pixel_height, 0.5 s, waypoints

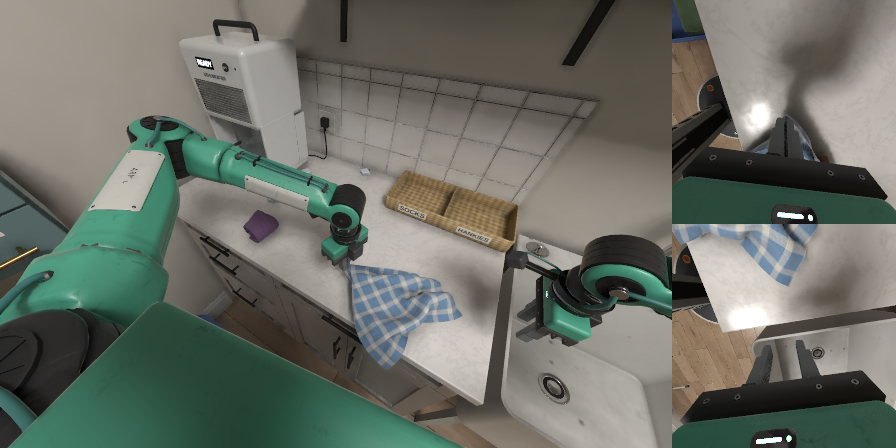R 376 468 169, 0 100 1, 52 -1 85, 35. L 22 517 344, 1 100 0, 75 -1 66, 2. Base. Head 22 46. Camera 577, 0 72 69, 100 0 0

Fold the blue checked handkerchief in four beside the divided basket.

R524324108 L342263060500498501498 B500500500 E499500
